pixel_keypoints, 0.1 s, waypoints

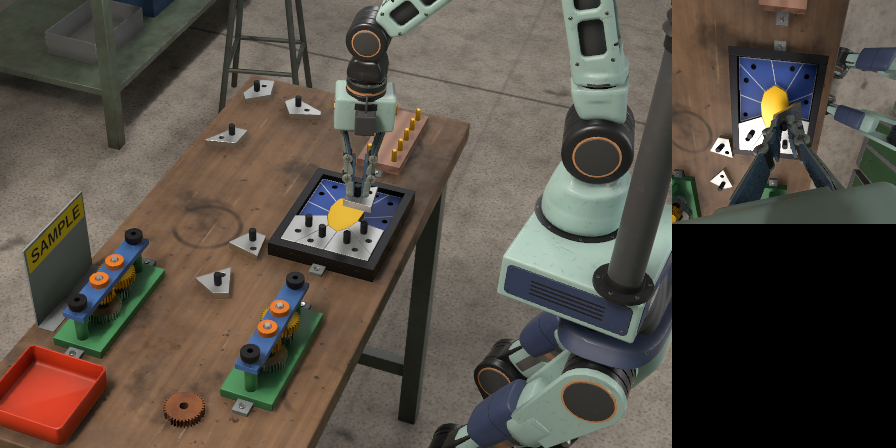R 37 -68 1749, -5 78 62, 100 4 4, 12. Base. Camera 1126, 3 -79 -62

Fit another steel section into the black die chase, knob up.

R542367510531455510542457509 B500500500
